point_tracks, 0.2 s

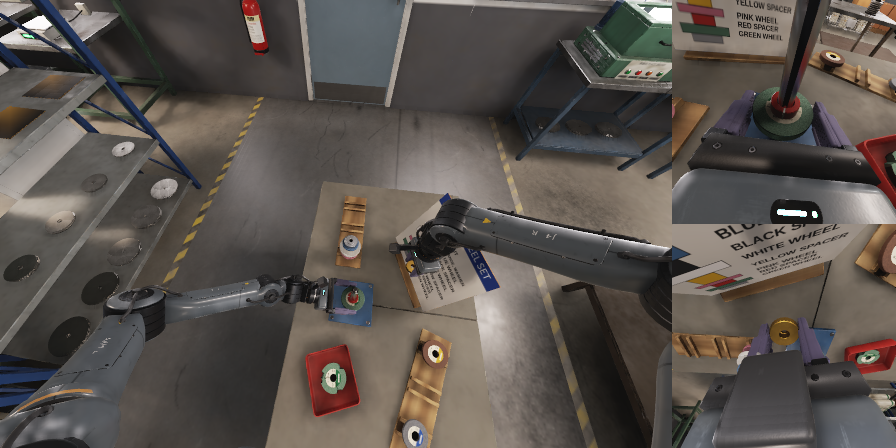R 241 133 701, 0 49 87, 13 87 -48, 39. L 54 251 759, 94 22 27, -6 87 -49, 79. Base. Camera 859, 0 -49 -87
0: (425.5, 251.0, 0.596)
1: (409.3, 256.6, 0.715)
2: (414.8, 274.6, 0.687)
10: (316.9, 292.4, 0.727)
11: (350.4, 312.7, 0.735)
12: (351.3, 282.5, 0.783)
base: (0.000, 0.000, 0.000)

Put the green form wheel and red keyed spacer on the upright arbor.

0: (425.6, 250.8, 0.596)
1: (409.8, 258.0, 0.712)
2: (414.4, 273.0, 0.689)
10: (317.0, 292.3, 0.726)
11: (350.4, 315.2, 0.731)
12: (351.3, 280.4, 0.787)
